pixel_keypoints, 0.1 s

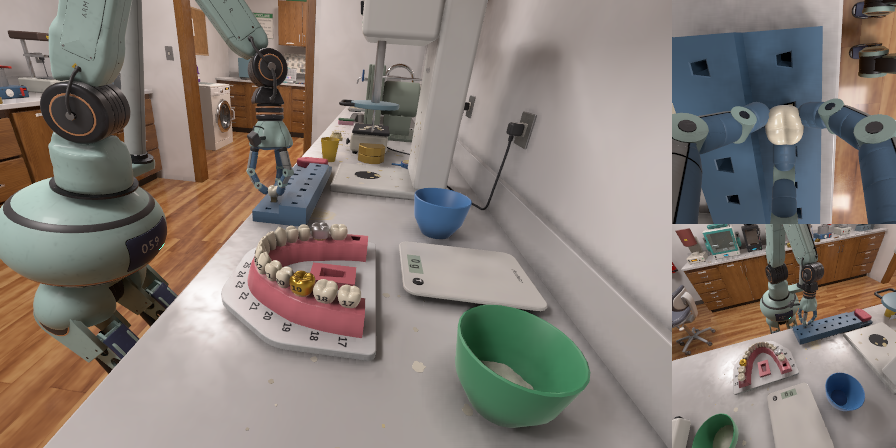R -144 -84 769, 0 95 30, -75 -20 63, 23, tips 0 -20 146, 17 10 146, -16 9 145. Base. Camera 326, 7 -90 -43

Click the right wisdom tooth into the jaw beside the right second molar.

R435346484442429491434427479t500517492i478487487m519489489
